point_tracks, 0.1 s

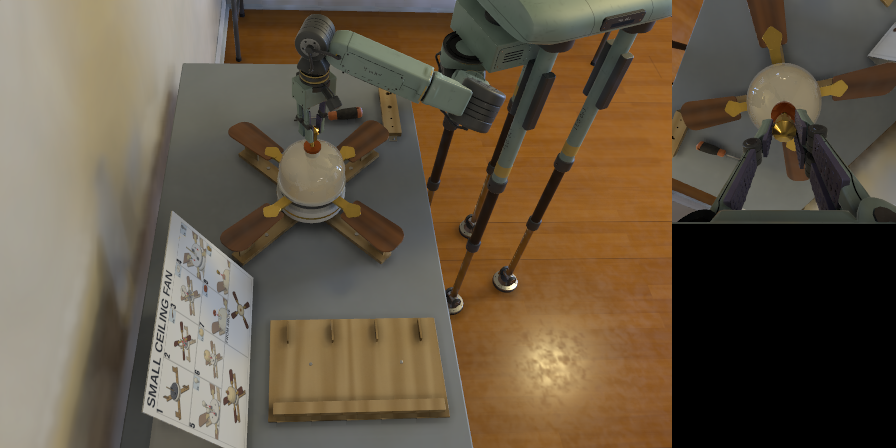R -53 -221 1414, -5 61 79, -80 45 -40, 26. Base. Camera 2042, 5 -61 -79
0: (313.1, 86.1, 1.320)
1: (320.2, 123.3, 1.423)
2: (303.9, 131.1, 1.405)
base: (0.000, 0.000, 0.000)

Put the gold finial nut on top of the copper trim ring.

0: (313.3, 87.1, 1.321)
1: (319.8, 124.5, 1.424)
2: (304.6, 131.7, 1.407)
